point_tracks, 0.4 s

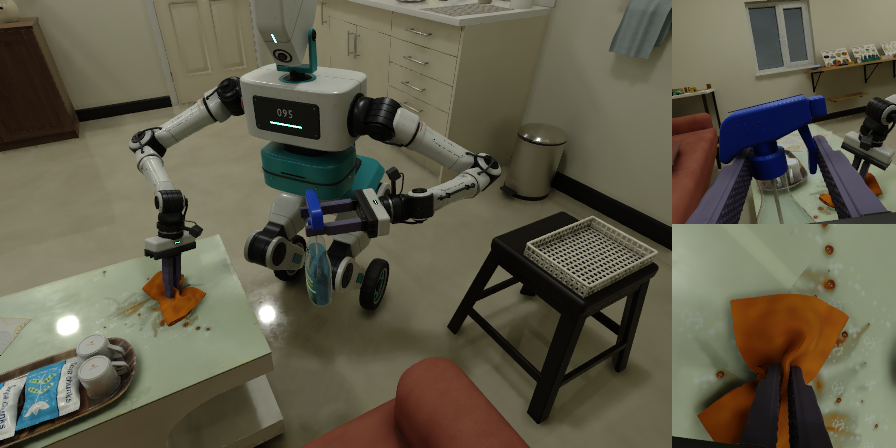R -457 189 1110, -9 96 27, -49 19 -85, 9. L -60 -6 869, -98 15 -17, -22 -57 79, 61. Base. Camera 822, -2 -81 -59
0: (170.4, 250.5, 1.078)
1: (175.5, 289.2, 1.123)
2: (166.7, 292.7, 1.098)
10: (360.5, 212.3, 0.889)
11: (304.5, 210.0, 0.901)
12: (310.6, 230.9, 0.836)
base: (0.000, 0.000, 0.000)

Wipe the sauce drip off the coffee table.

0: (139.1, 248.5, 1.098)
1: (142.2, 285.8, 1.145)
2: (134.1, 288.9, 1.122)
10: (360.4, 211.9, 0.888)
11: (304.3, 209.9, 0.899)
12: (310.3, 230.1, 0.836)
